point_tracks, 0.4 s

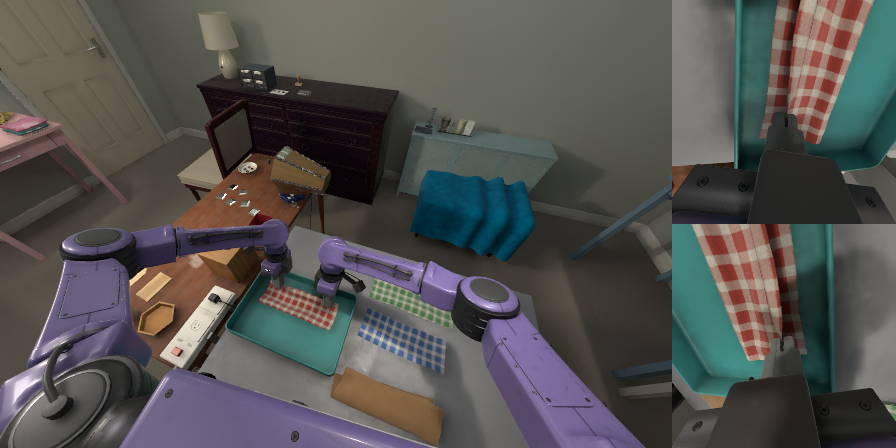R -23 245 705, -8 82 56, 34 -51 79, 2. L -191 198 746, -9 82 56, -35 50 -79, 2. Base. Camera 730, 0 -66 -75
0: (330.5, 274.5, 0.637)
1: (326.5, 303.8, 0.696)
2: (329.0, 298.3, 0.714)
10: (275.5, 255.7, 0.679)
11: (275.9, 284.8, 0.738)
12: (279.6, 280.1, 0.755)
base: (0.000, 0.000, 0.000)

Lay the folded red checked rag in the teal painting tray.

0: (332.1, 273.2, 0.649)
1: (327.6, 302.8, 0.705)
2: (330.2, 297.2, 0.724)
10: (277.7, 254.5, 0.691)
11: (277.5, 283.8, 0.747)
12: (281.2, 279.1, 0.766)
